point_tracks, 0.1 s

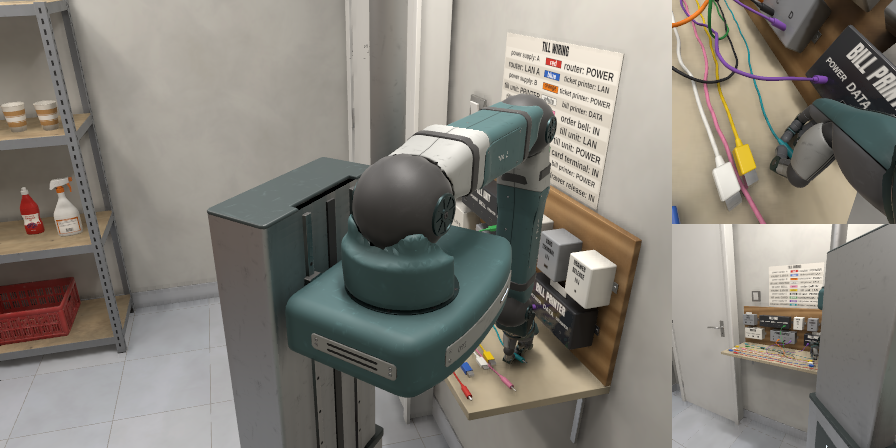R 393 296 1220, -2 88 47, 71 -32 63, 0, tips 18 34 106, 19 56 108, 6 44 69. Base. Camera 1664, -3 -91 -41
0: (523.4, 313.7, 1.164)
1: (511.1, 359.8, 1.214)
2: (515.8, 355.4, 1.226)
3: (0.018, 0.034, 0.106)
4: (0.019, 0.056, 0.108)
5: (0.006, 0.044, 0.069)
base: (0.000, 0.000, 0.000)

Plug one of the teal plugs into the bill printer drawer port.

0: (519.0, 311.6, 1.171)
1: (512.2, 360.0, 1.213)
2: (515.7, 355.3, 1.227)
3: (0.018, 0.035, 0.106)
4: (0.019, 0.054, 0.107)
